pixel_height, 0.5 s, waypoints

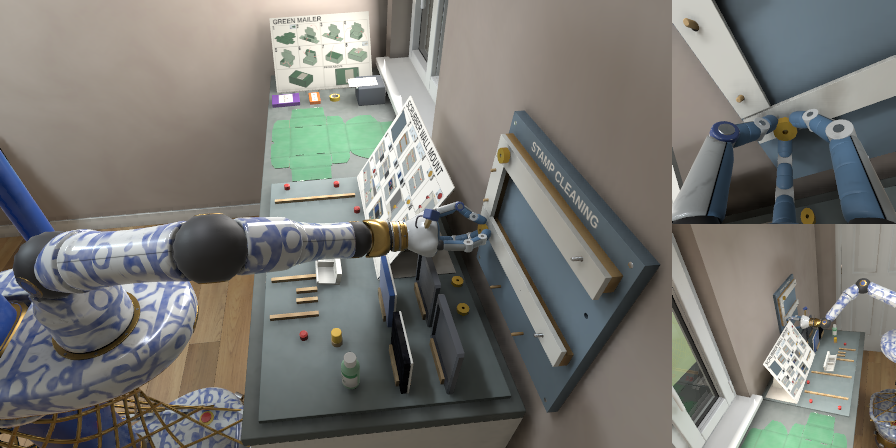R 258 577 605, 100 1 7, 4 81 -59, 19, tips 0 -16 146, 17 5 146, -15 10 145. Base. Camera 801, -3 67 74, 100 4 0

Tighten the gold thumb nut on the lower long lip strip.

R479230223625500509485t500520489i468492480m525483482 B500500500
